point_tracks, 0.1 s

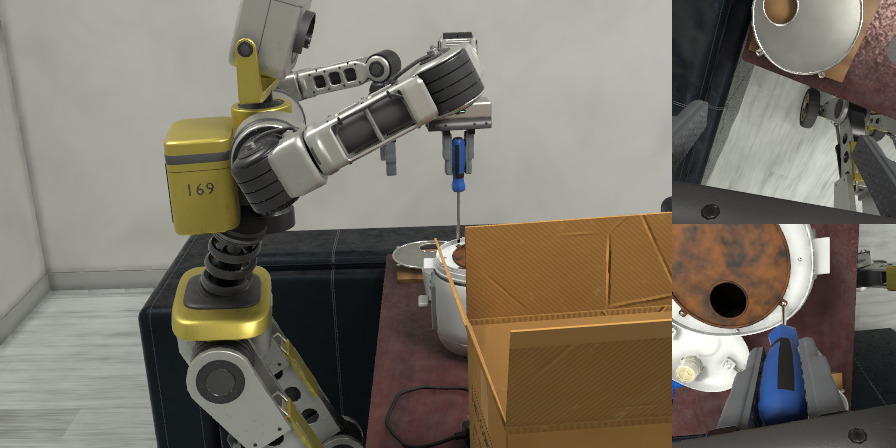R 219 -102 1736, 5 94 33, -100 6 -3, 24. L 113 -134 2094, 7 94 33, 6 33 -94, 110. Base. Camera 817, -7 -94 -33
0: (456.8, 100.0, 1.697)
1: (469.4, 165.3, 1.737)
2: (445.0, 166.7, 1.735)
10: (384.4, 106.6, 2.054)
11: (390.6, 169.4, 2.033)
12: (384.0, 153.3, 2.155)
base: (0.000, 0.000, 0.000)

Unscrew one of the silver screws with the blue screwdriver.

0: (456.7, 99.9, 1.698)
1: (462.4, 166.4, 1.733)
2: (451.8, 165.5, 1.741)
10: (384.3, 106.7, 2.054)
11: (390.5, 169.5, 2.033)
12: (384.0, 153.3, 2.155)
